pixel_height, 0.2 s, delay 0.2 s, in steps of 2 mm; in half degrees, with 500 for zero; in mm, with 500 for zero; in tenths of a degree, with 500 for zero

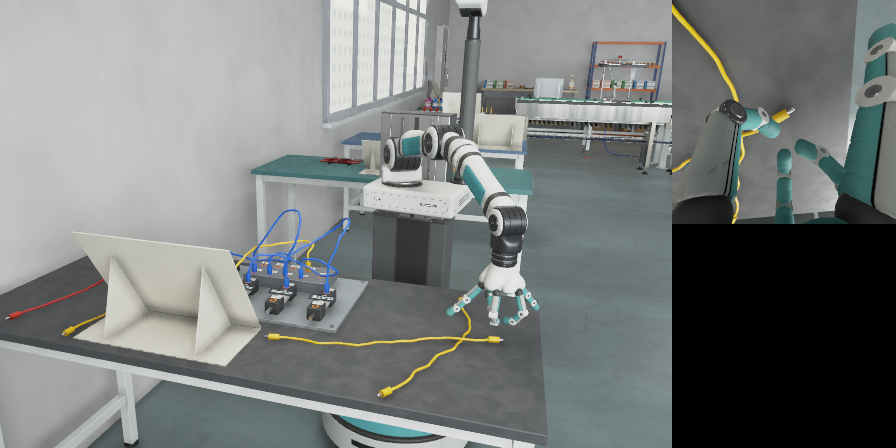R 401 617 1253, 0 100 0, 13 0 -99, 26, tips 0 -21 132, 113 -37 129, 12 17 132, -12 17 132, -110 -36 132. Base. Camera 1499, 0 29 96, 100 -1 0

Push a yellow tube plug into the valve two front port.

R496330427500500500501t500500500i499500501m500500500r500500500l496499496 B500500500
